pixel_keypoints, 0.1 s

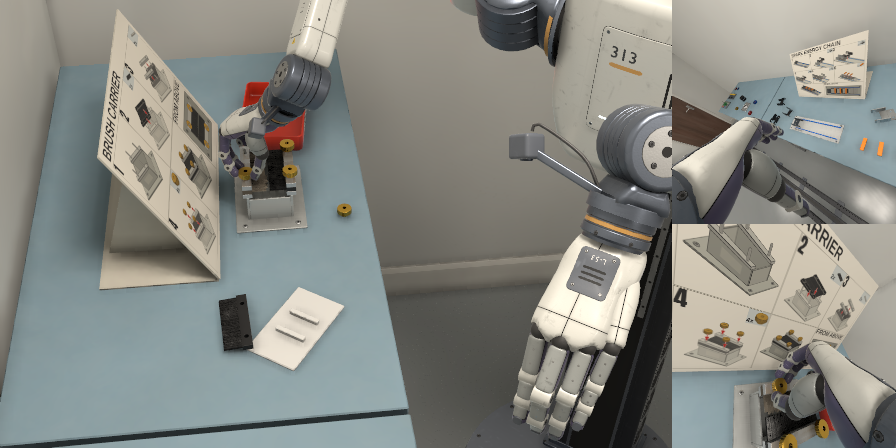R -150 -91 1666, 1 75 66, -88 -31 35, 18, tips 15 30 124, 24 63 126, 6 63 125, -10 40 63, -21 39 57. L 199 135 918, 1 75 66, 52 -57 63, 96, tips 15 12 123, 21 -106 124, 4 -106 125, -13 -107 122, -28 -104 102. Camera 1998, -1 -75 -66

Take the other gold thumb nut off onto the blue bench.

R404329500415420501404415498t500507498i499494498m500496499r500500498l501500498 L734578500738657500689782500
